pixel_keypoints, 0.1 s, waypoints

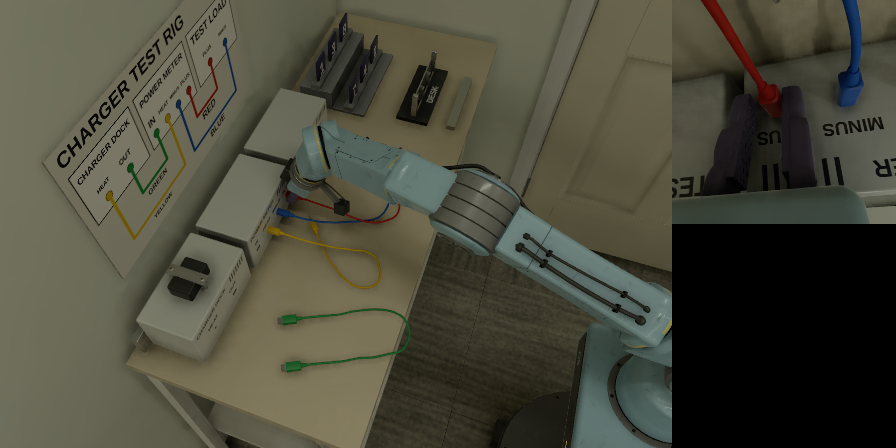R -88 -56 1160, -36 40 84, -35 78 -52, 19. Camera 967, -3 -57 -82

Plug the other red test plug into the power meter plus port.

R475415500460446501451470498
